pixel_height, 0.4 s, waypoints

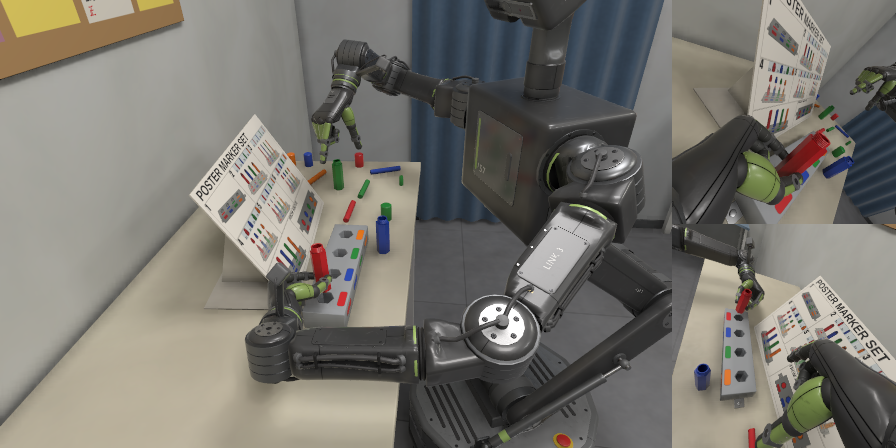R -21 393 933, 9 98 -18, -69 -7 -72, 72, tips 15 -12 123, 15 105 124, 7 43 74, -10 40 66, -21 39 59. L -76 504 617, 65 29 70, 75 -9 -65, 11, tips 21 -28 125, 15 -63 125, 6 -45 63, -10 -43 56, -22 -41 51. Base. Camera 599, -4 53 85, 100 8 0

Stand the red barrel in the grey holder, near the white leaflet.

R369170193520470513501t500500500i500500500m500500500r500500500l500501500 L317279094500500500489t500482495i502517494m500500500r500500501l501501500 B500500500
